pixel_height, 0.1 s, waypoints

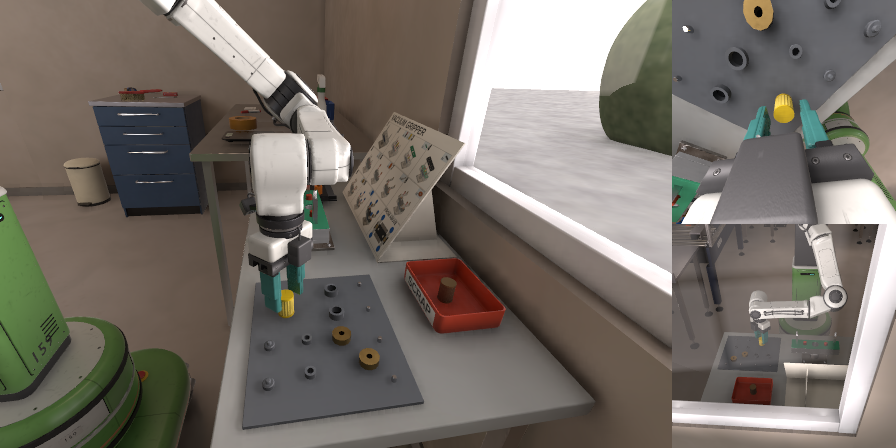R -74 346 420, 0 100 0, -56 0 -83, 43. Base. Camera 395, 2 45 89, 100 -3 0

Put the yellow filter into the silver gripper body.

R284293049501500500463 B500500500
